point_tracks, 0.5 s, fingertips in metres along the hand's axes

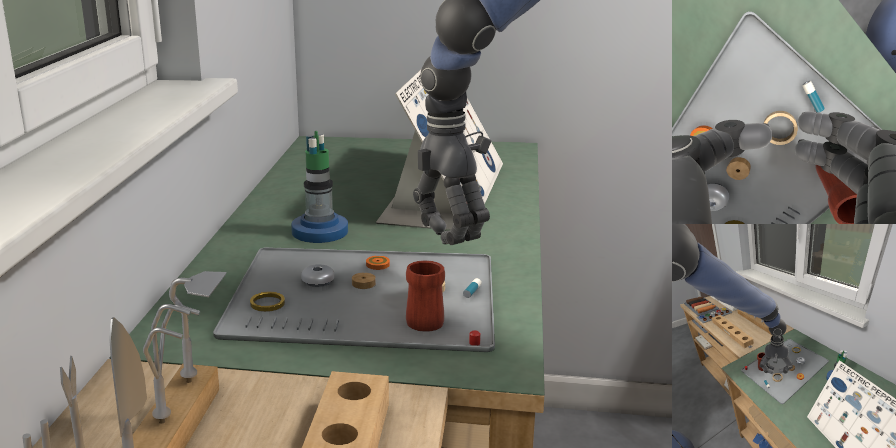R 182 20 1427, 5 93 35, 46 29 -84, 23, tips 0 -23 158, 15 22 160, -15 22 160. Base. Camera 647, -3 -93 -37
0: (445.5, 164.6, 1.385)
1: (438.7, 231.0, 1.445)
2: (453.6, 238.9, 1.409)
3 thumb: (0.000, -0.023, 0.158)
4 index: (0.015, 0.022, 0.160)
5 middle: (-0.015, 0.022, 0.160)
base: (0.000, 0.000, 0.000)

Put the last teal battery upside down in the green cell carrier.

0: (469.6, 193.3, 1.363)
1: (458.9, 260.7, 1.420)
2: (480.2, 267.1, 1.391)
